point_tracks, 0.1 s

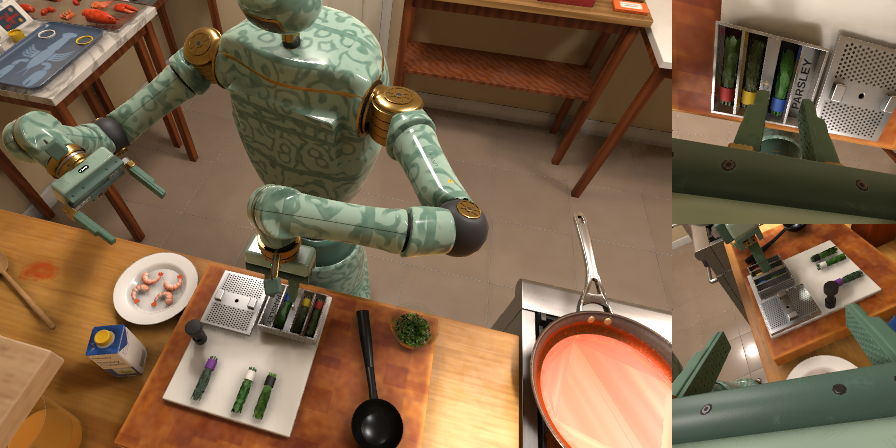R -360 -18 742, 77 63 10, -49 69 -53, 110. L -98 127 772, -5 70 71, -97 -22 15, 29. Base. Camera 1740, 1 -61 -79
0: (77.6, 169.5, 0.729)
1: (159.8, 189.1, 0.776)
2: (105.1, 238.6, 0.707)
10: (279.2, 248.7, 0.687)
11: (269.8, 288.0, 0.776)
12: (294.6, 294.3, 0.769)
base: (0.000, 0.000, 0.000)

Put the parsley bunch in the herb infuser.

0: (77.4, 169.9, 0.729)
1: (159.6, 189.4, 0.776)
2: (105.0, 239.0, 0.707)
10: (269.5, 262.6, 0.669)
11: (258.2, 306.7, 0.748)
12: (283.8, 313.5, 0.741)
